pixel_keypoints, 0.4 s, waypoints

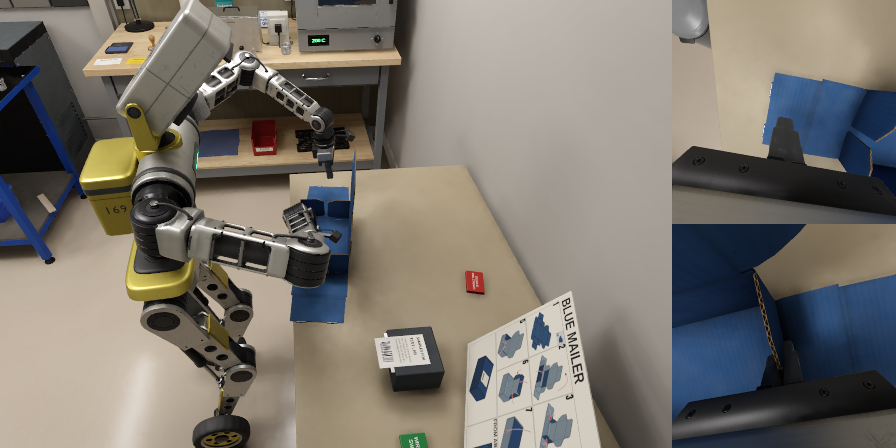R -34 129 1226, 32 71 63, -5 68 -73, 3. L -21 -170 1463, 11 74 66, -6 67 -74, 0. Base. Camera 945, 0 -73 -68

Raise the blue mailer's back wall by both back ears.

R473527504488566501488571506 L494385550494430548494425548 B500500500
